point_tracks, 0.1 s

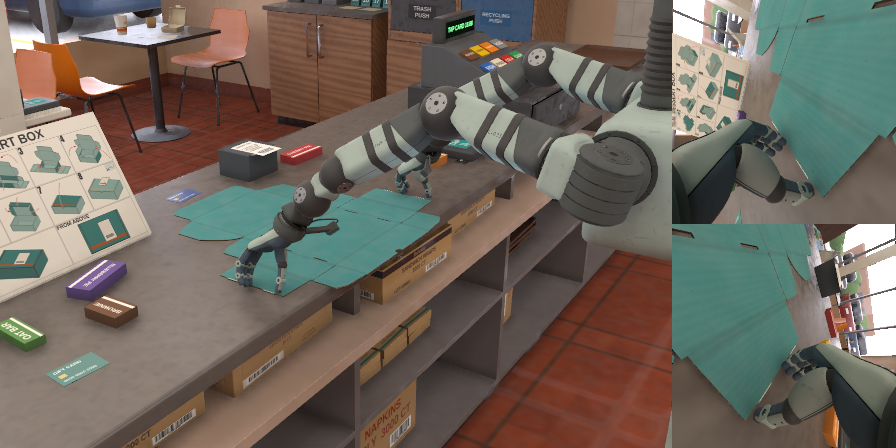R 198 -80 1961, 26 78 57, -81 -14 57, 59, tips 13 4 105, 15 76 105, 3 75 105, -10 75 102. L -139 116 1518, -12 99 5, 83 13 -54, 58, tips 13 -4 104, 14 -76 105, 3 -75 105, -10 -75 102. Base. Camera 1654, -2 -92 -39
0: (404.2, 151.0, 1.893)
1: (428.5, 192.9, 1.939)
2: (401.0, 189.3, 1.984)
3: (0.013, 0.004, 0.105)
4: (0.015, 0.076, 0.105)
5: (0.003, 0.075, 0.105)
6: (-0.010, 0.075, 0.102)
10: (270.3, 221.2, 1.512)
11: (278.9, 286.5, 1.497)
12: (247.1, 279.5, 1.539)
13: (0.013, -0.004, 0.104)
14: (0.014, -0.076, 0.105)
15: (0.003, -0.075, 0.105)
16: (-0.010, -0.075, 0.102)
base: (0.000, 0.000, 0.000)

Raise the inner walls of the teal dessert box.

0: (405.7, 150.4, 1.899)
1: (427.7, 195.3, 1.934)
2: (399.7, 192.3, 1.979)
4: (0.021, 0.076, 0.105)
10: (269.2, 221.7, 1.511)
11: (282.0, 286.4, 1.505)
12: (250.8, 279.5, 1.549)
14: (0.020, -0.076, 0.105)
